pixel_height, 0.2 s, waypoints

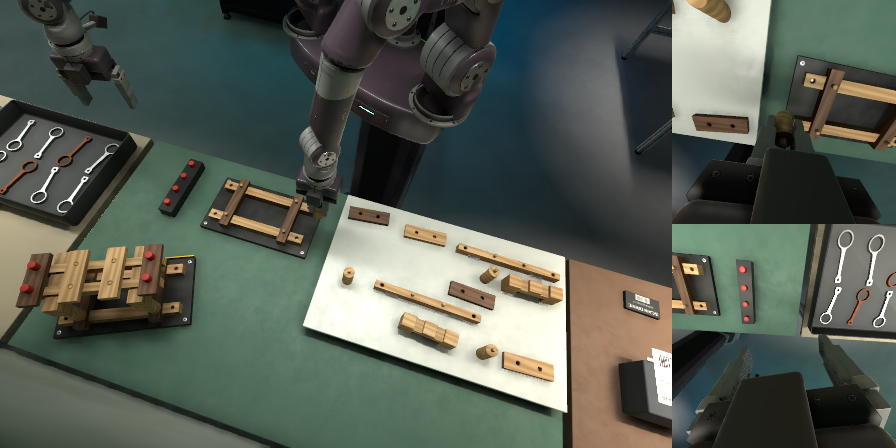R -490 595 629, 0 100 0, -100 0 4, 94. L -2 734 439, 0 100 -1, -96 1 29, 25. Base. Camera 819, 5 88 47, 100 -5 0

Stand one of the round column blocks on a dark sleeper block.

R108099225499501500500 L282191081501500500492 B500500499
